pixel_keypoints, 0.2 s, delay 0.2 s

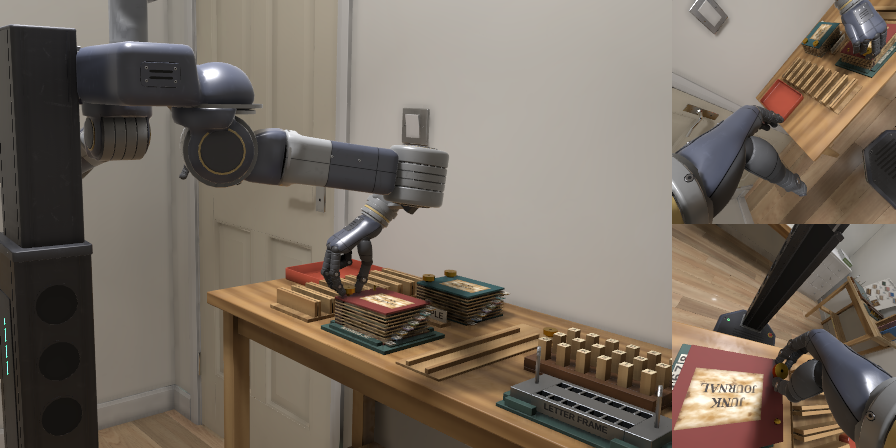R 24 121 1412, -1 98 18, -95 4 -30, 18, tips 15 30 124, 25 63 125, 6 62 125, -10 41 57, -21 40 52. L -270 -103 1593, -11 99 10, -92 -7 -38, 96, tips 15 12 123, 21 -106 124, 4 -106 125, -13 -107 122, -28 -104 102. Base. Camera 443, 2 -98 -18

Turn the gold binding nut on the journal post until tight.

R513501500517594491507591508t501513496i498492498m500493497r499502499l500501499 L380345500348424500401432500 B500500500
